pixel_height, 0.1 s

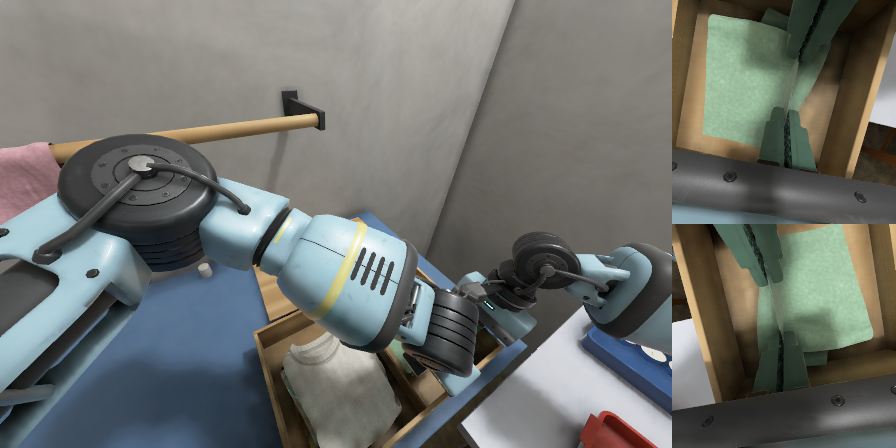R 234 439 209, -35 93 -10, -49 -9 87, 2. L 171 440 174, 27 93 24, 50 8 -86, 3. Base. Head 0 38. Camera 482, 0 61 79, 100 0 0

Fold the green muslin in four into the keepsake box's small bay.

R454327060501500500498 L427346060501500501502 B500500500 E500500
